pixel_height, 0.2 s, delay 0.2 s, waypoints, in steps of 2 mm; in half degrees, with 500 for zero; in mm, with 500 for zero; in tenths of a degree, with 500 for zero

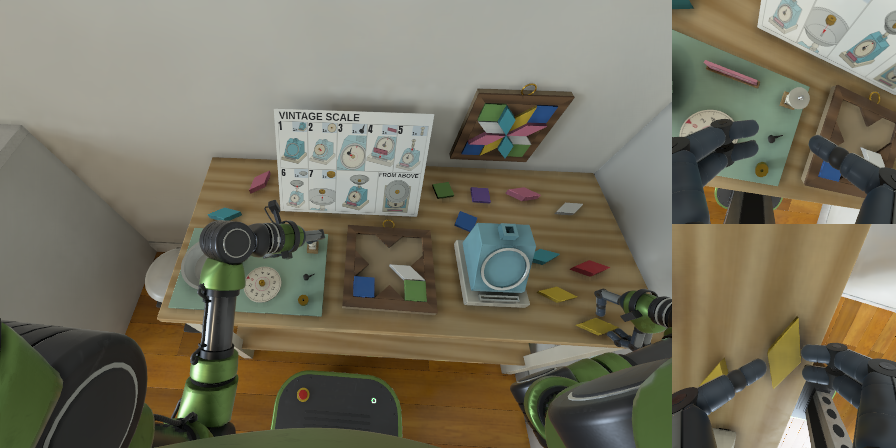R 662 793 189, 0 100 0, 30 0 -95, 33, tips 0 -25 129, 12 25 131, -12 25 131. L -94 680 351, 13 92 36, 96 -20 18, 48, tips 0 33 130, 12 -32 131, -12 -32 131. Base. Camera 1621, 0 86 52, 100 0 0

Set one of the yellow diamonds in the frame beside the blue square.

R599325406500500499499t500500500i500500500m500500500 L297244471500500500499t500500500i500500500m500500500 B500501500
